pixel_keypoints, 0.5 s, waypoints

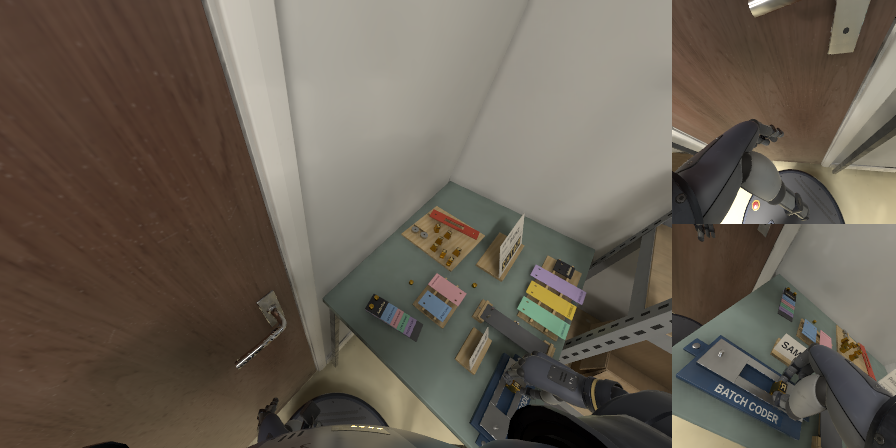R 416 372 544, -2 66 75, -69 -55 46, 3, tips 15 34 124, 16 59 125, 7 45 63, -10 42 56, -22 41 51. L -95 441 545, 29 37 88, 93 13 -35, 96, tips 15 12 123, 21 -106 124, 4 -106 125, -13 -107 122, -28 -104 102. Base. Camera 695, 0 -66 -75

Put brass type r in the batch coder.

R714726503681743506674734500t500499500i500501500m500499500r500499500l500500500 L430816500 B500500500
